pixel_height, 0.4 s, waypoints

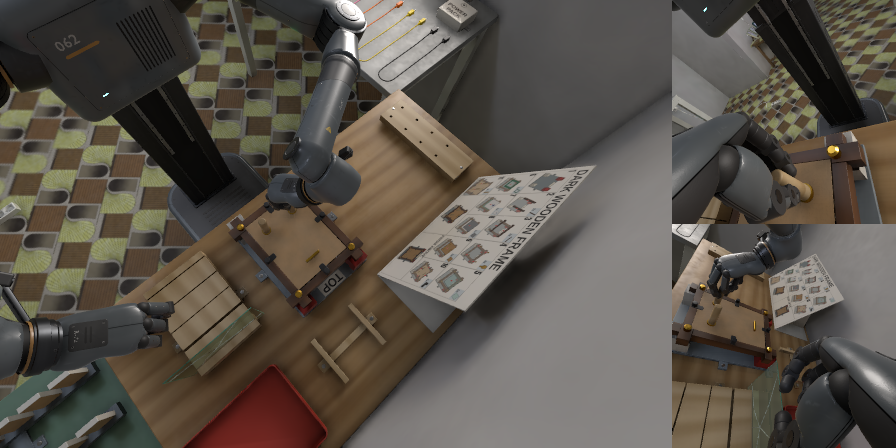R -283 558 23, 1 100 0, 97 -1 23, 9, tips 17 28 108, 25 64 109, 6 44 75, -13 40 66. L -78 691 302, -1 100 -3, 95 0 -30, 8, tips 17 -34 123, 25 -59 125, 6 -58 124, -13 -42 57. Base. Camera 805, 4 94 34, 100 -4 0

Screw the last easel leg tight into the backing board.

R148323247500500500499t500500500i500500500m500500500r500500500 L290201115500512500492t503474489i499516493m500513494r500501500
